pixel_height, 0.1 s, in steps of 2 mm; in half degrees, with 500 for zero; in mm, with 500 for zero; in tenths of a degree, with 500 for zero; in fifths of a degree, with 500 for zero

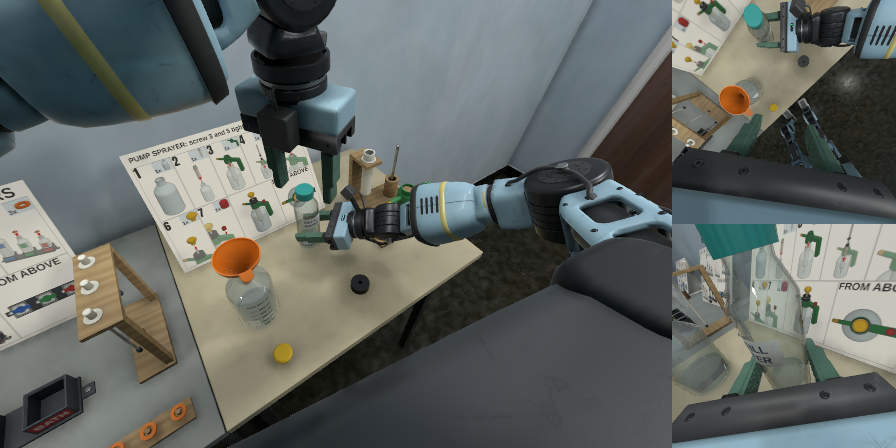R -76 528 474, -93 31 21, 21 -2 98, 55. L -40 237 287, 0 100 2, 91 0 -42, 60. Base. Head -24 47. Camera 1386, 0 74 68, 100 0 0

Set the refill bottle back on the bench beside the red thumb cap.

R303228414500501500491 L304183574 B500500500 E500500
